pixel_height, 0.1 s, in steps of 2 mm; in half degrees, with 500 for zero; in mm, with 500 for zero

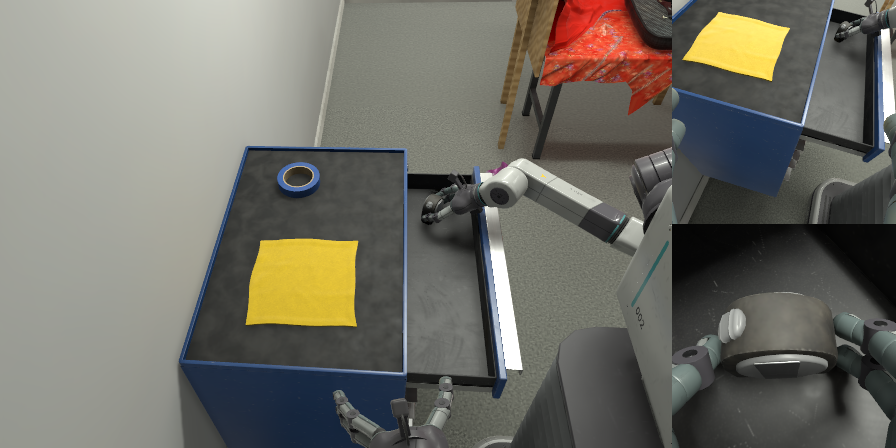R 211 1049 993, -60 68 42, 58 0 82, 68, tips 0 -46 145, 12 38 146, -12 40 146. L 41 708 314, -10 50 86, 99 -6 15, 126, tips 0 75 145, 12 -74 147, -12 -74 147. Camera 1935, -4 74 67, 100 5 0

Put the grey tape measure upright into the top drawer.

R434206442500500500503t500499500i500501500m500501500 L392395614500500500500
